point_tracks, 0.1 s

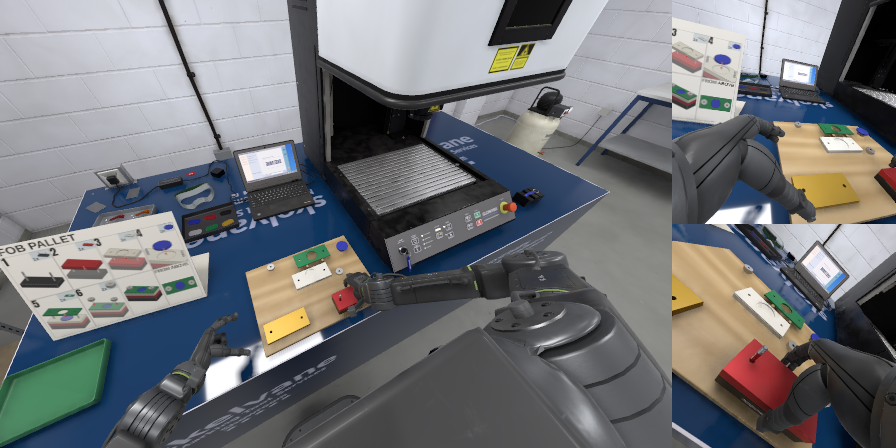R 57 224 717, 0 68 73, -44 -66 61, 68, tips 13 -1 105, 20 79 106, 5 80 105, -8 34 51, -18 33 46. L -240 275 559, 65 9 75, 56 61 -56, 81, tips 13 11 103, 20 -89 104, 5 -89 105, -9 -34 56, -18 -32 50. Base. Head -26 47. Camera 723, 0 -68 -73
0: (355.5, 273.5, 0.629)
1: (359.8, 305.2, 0.690)
2: (346.3, 281.7, 0.744)
3: (0.013, -0.001, 0.105)
4: (0.020, 0.079, 0.106)
5: (0.005, 0.080, 0.105)
6: (-0.008, 0.034, 0.051)
7: (-0.018, 0.033, 0.046)
10: (182.7, 349.0, 0.469)
11: (245.5, 351.9, 0.530)
12: (232.6, 316.2, 0.587)
13: (0.013, 0.011, 0.103)
14: (0.020, -0.089, 0.104)
15: (0.005, -0.089, 0.105)
16: (-0.009, -0.034, 0.056)
17: (-0.018, -0.032, 0.050)
base: (0.000, 0.000, 0.000)
head: (-0.453, 0.821)

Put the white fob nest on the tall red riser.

0: (355.7, 271.0, 0.620)
1: (360.1, 303.4, 0.680)
2: (346.4, 279.8, 0.734)
3: (0.013, -0.002, 0.105)
6: (-0.008, 0.034, 0.053)
7: (-0.018, 0.033, 0.049)
10: (182.7, 349.0, 0.468)
11: (245.5, 352.0, 0.530)
12: (232.6, 316.2, 0.587)
13: (0.013, 0.010, 0.103)
17: (-0.017, -0.032, 0.051)
